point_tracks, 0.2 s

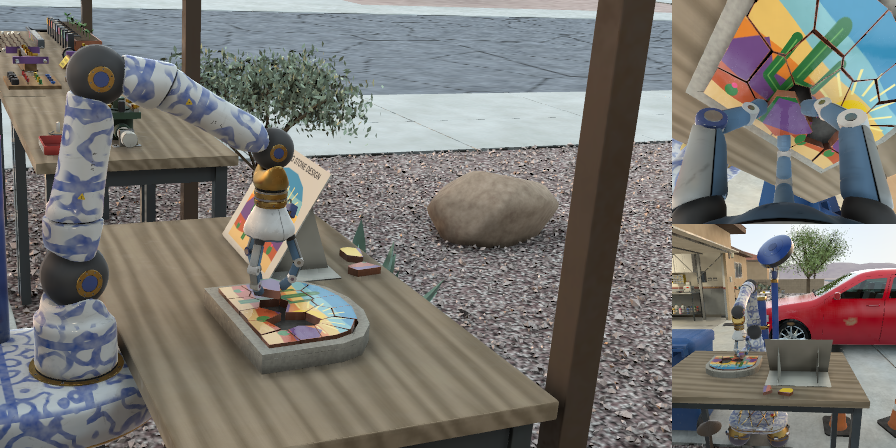R -126 107 1737, -6 95 30, 61 28 -75, 43, tips 0 -30 146, 25 15 146, -26 15 146. Base. Camera 709, 6 -95 -30
0: (268.8, 219.0, 1.701)
1: (256.6, 275.9, 1.761)
2: (275.7, 287.1, 1.713)
3: (0.000, -0.030, 0.146)
4: (0.025, 0.015, 0.146)
5: (-0.026, 0.015, 0.146)
base: (0.000, 0.000, 0.000)

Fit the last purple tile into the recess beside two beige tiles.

0: (272.4, 222.8, 1.696)
1: (264.1, 280.9, 1.752)
2: (276.2, 289.9, 1.712)
3: (0.000, -0.013, 0.140)
4: (0.005, 0.003, 0.136)
5: (-0.006, 0.002, 0.136)
